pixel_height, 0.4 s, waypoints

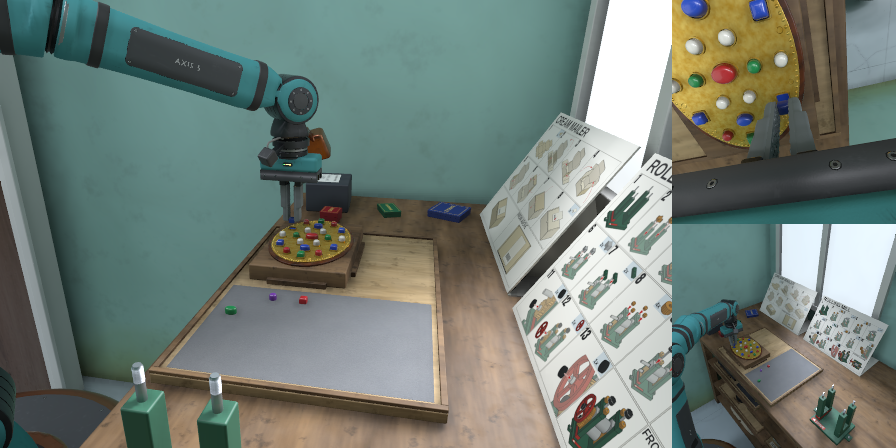R -83 305 873, 0 100 1, -98 0 18, 11. Camera 389, 1 35 94, 100 -1 0

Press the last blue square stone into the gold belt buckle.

R291223063500500500490
